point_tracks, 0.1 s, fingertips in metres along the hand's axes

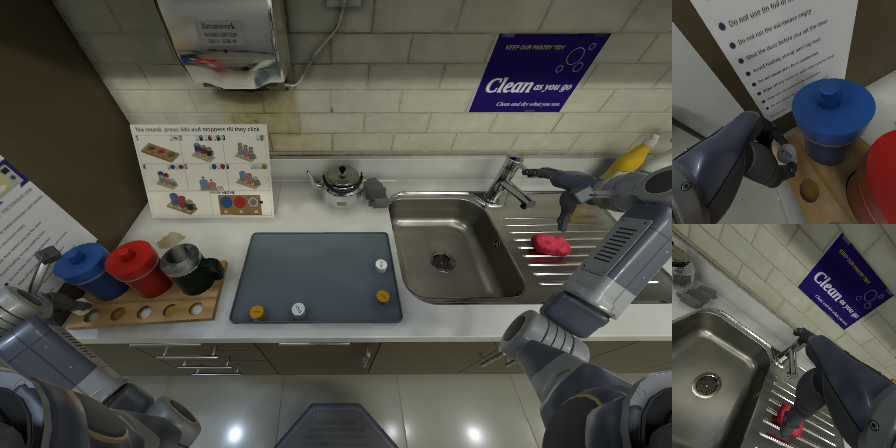R 484 -41 604, 0 49 87, -1 -87 49, 96, tips -12 -11 117, 26 138 102, 4 140 113, -16 134 108, -36 121 88. L -600 188 589, 5 36 93, 99 9 -9, 15, tips 15 -27 124, 16 -69 125, 6 -45 63, -10 -42 56, -22 -41 51. Base. Head 0 49. Camera 651, 0 -66 -75
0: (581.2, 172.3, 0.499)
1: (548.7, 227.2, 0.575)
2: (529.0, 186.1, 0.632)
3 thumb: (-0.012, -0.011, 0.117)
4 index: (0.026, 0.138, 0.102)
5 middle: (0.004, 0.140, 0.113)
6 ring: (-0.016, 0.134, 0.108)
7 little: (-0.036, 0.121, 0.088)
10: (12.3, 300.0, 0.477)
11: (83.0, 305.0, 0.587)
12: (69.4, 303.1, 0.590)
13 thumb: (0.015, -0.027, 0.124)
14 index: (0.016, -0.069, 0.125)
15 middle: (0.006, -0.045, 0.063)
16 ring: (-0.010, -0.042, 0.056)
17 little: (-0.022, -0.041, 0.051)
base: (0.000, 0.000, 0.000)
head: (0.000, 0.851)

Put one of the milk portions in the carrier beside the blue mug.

0: (581.1, 172.2, 0.499)
1: (548.5, 227.1, 0.575)
2: (528.8, 186.0, 0.632)
4 index: (0.025, 0.139, 0.102)
5 middle: (0.004, 0.139, 0.114)
6 ring: (-0.015, 0.133, 0.108)
10: (14.5, 304.1, 0.491)
11: (79.6, 307.7, 0.602)
12: (71.8, 306.9, 0.603)
13 thumb: (0.016, -0.041, 0.121)
14 index: (0.017, -0.056, 0.122)
15 middle: (0.006, -0.044, 0.063)
16 ring: (-0.011, -0.042, 0.056)
17 little: (-0.021, -0.041, 0.051)
